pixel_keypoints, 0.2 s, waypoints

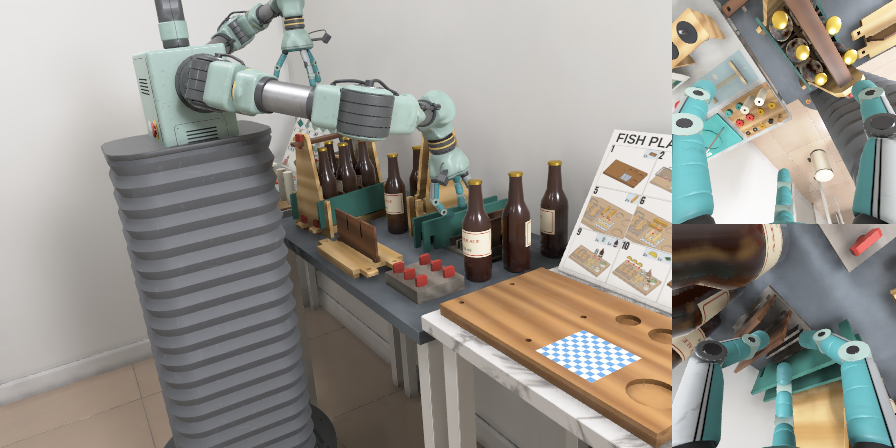R 289 -38 1292, 34 86 39, -64 -10 76, 37, tips 0 -26 147, 23 13 147, -23 14 147. L -103 -427 1664, 11 94 31, 43 24 -87, 142, tips 0 82 147, 71 -41 147, -71 -41 147. Base. Camera 538, -11 -94 -31

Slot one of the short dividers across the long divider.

R623411489646483489628476493t500499500i500500500m499501500 L460224500 B500500500
